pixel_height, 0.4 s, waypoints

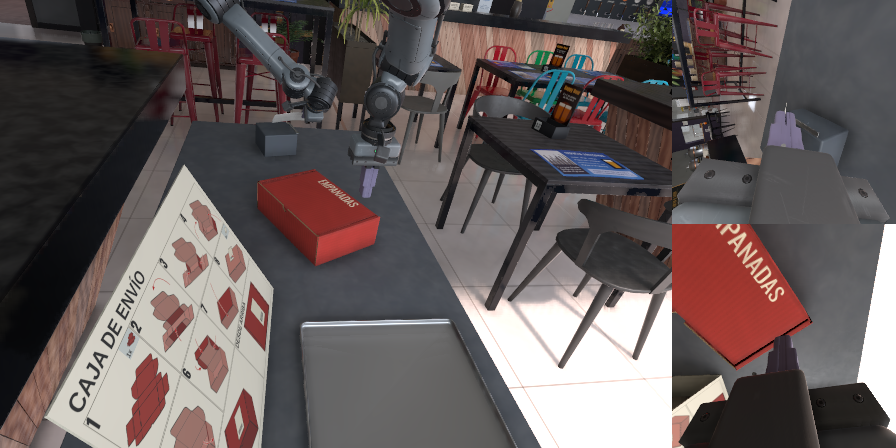R 116 414 777, -1 100 5, 98 0 21, 0. L -45 430 1283, -22 57 79, 14 82 -55, 0. Base. Camera 566, 7 55 83, 99 -12 0

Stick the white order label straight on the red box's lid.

R364189152500500500500 L316119149483572504499 B500500500
